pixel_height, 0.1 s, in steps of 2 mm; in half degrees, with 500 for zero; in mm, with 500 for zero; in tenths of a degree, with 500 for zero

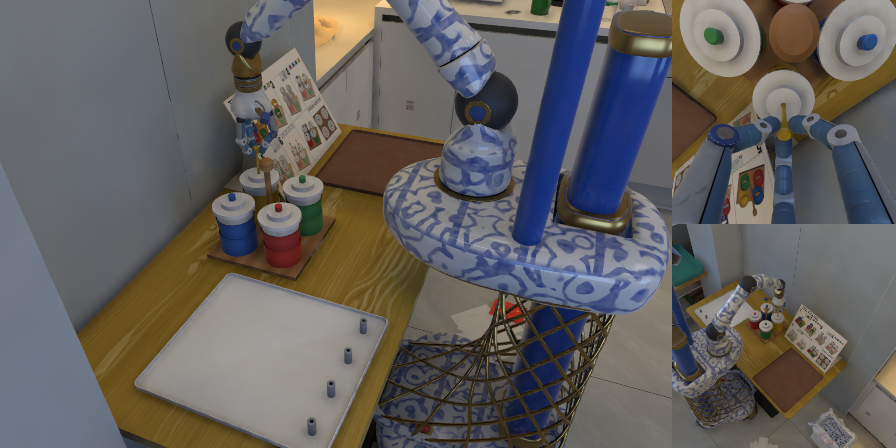R -196 618 1123, 0 100 1, -100 0 5, 10, tips 0 -13 146, 12 7 146, -11 6 147. Base. Camera 1558, -1 60 80, 100 1 0

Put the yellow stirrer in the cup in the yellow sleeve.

R256156458500500500490t500512494i484491491m516491490
